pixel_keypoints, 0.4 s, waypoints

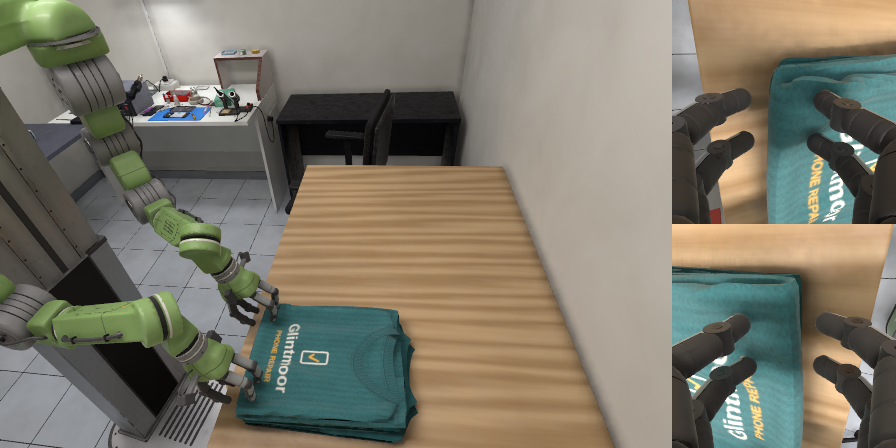R -196 339 764, 42 72 55, -90 26 35, 46, tips 19 -31 147, 18 30 146, -18 31 146, -18 -30 147. L -177 218 908, 41 72 56, 90 -25 -34, 43, tips 18 28 146, 18 -31 147, -18 -31 147, -18 27 146. Base. Camera 809, -7 -76 -64

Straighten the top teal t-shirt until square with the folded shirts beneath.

R369668429422716434391722438t500498500i500503500m500502500r500498500 L402553440443600443418608447t500505500i500498500m500499500r500506500
